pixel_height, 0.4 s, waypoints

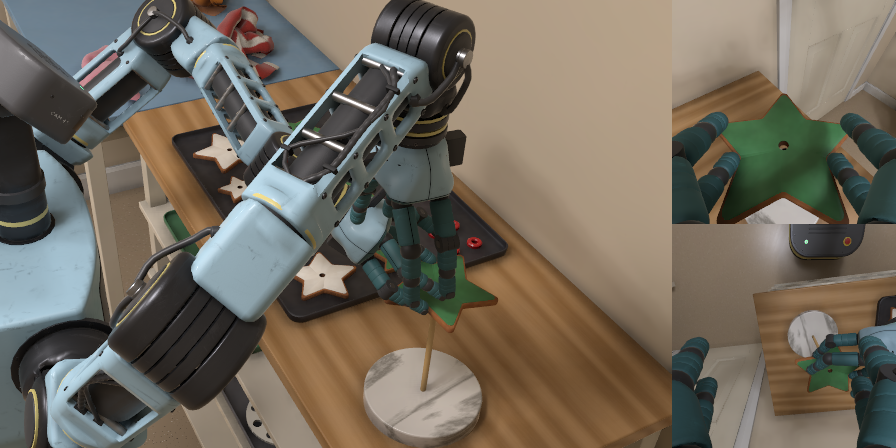R 85 542 671, 0 100 0, -37 0 93, 112, tips 19 -66 131, 19 66 131, -19 66 131, -19 -66 131. L 142 683 800, 83 52 -18, -20 -2 -98, 86, tips 19 51 131, 19 -51 131, -19 -46 131, -19 45 131. Base. Camera 912, 2 61 79, 100 -4 0

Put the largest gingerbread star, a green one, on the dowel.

R399246369 L430277219500500500501t500500500i500500500m500516500r500483500 B500500500
